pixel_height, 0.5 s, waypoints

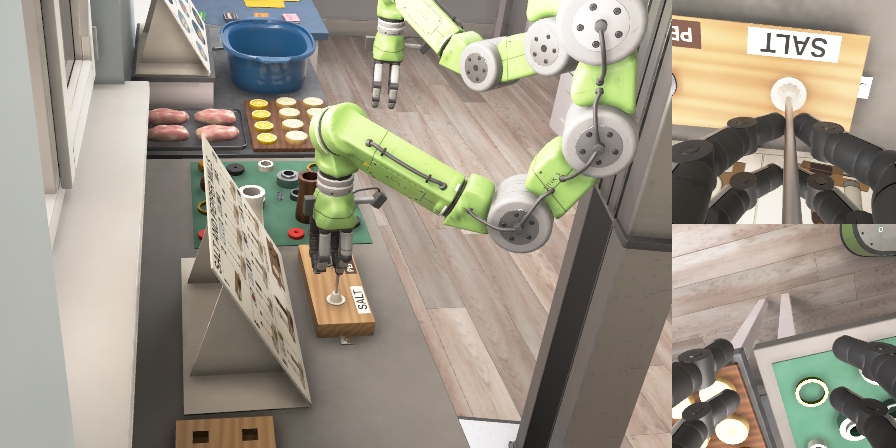R 163 699 1748, 0 100 0, -4 0 -100, 60, tips 18 -38 146, 18 38 147, -18 38 147, -18 -38 147. L 47 780 1165, 0 100 0, 24 0 -97, 2, tips 18 12 147, 18 -6 147, -18 -7 146, -18 5 146. Base. Camera 887, 4 51 86, 100 -8 0

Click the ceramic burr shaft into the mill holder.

R382094188500500500501t500500500i500500500m500500500r500500500 L328260113499500500498t500494498i500507497m500506497r500494497 B500500500
